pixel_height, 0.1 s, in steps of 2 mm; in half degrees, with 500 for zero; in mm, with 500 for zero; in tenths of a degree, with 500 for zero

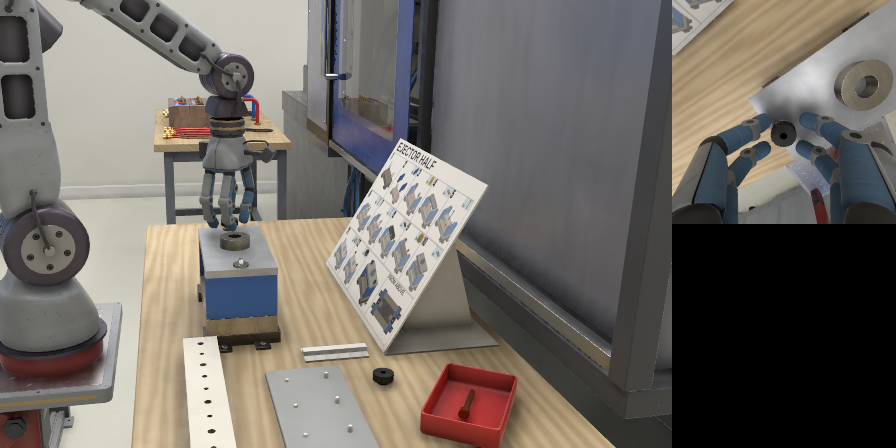R -183 354 1247, 0 100 0, -32 0 -95, 31, tips 18 -21 147, 18 25 147, -18 22 147, -18 -24 147. Base. Camera 1353, 1 28 96, 100 -2 0

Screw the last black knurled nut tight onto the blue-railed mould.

R229209507500499500496t500500500i500496500m500499500r500502500 B500500500
